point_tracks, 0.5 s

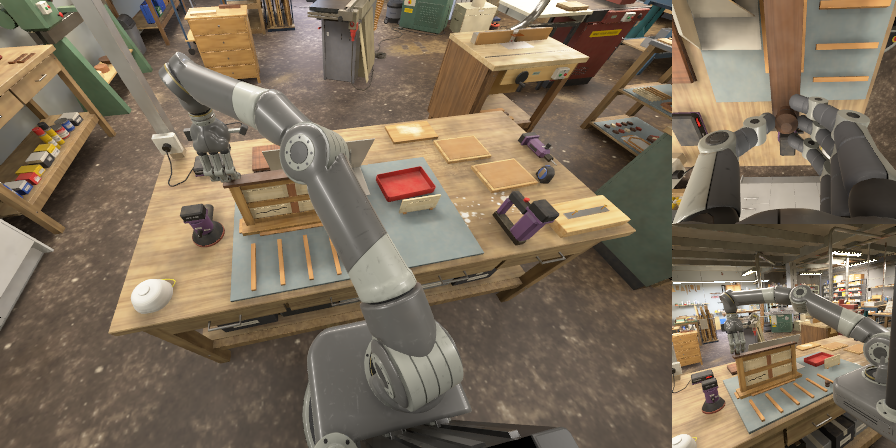R -347 -170 806, 0 60 80, 13 80 -59, 27, tips 0 -23 176, 30 15 176, 0 27 179, -30 17 176. Base. Head -11 53. Camera 845, 0 -60 -80
0: (211.8, 137.2, 0.710)
1: (227.4, 165.0, 0.820)
2: (225.5, 174.8, 0.792)
3: (0.000, -0.023, 0.176)
4: (0.030, 0.015, 0.176)
5: (0.000, 0.027, 0.179)
6: (-0.030, 0.017, 0.176)
base: (0.000, 0.000, 0.000)
head: (-0.190, 0.930)

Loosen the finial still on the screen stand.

0: (211.7, 137.3, 0.710)
1: (227.6, 164.0, 0.823)
2: (225.2, 176.2, 0.789)
3: (0.000, -0.031, 0.176)
4: (0.030, 0.024, 0.177)
5: (0.000, 0.033, 0.179)
6: (-0.030, 0.025, 0.177)
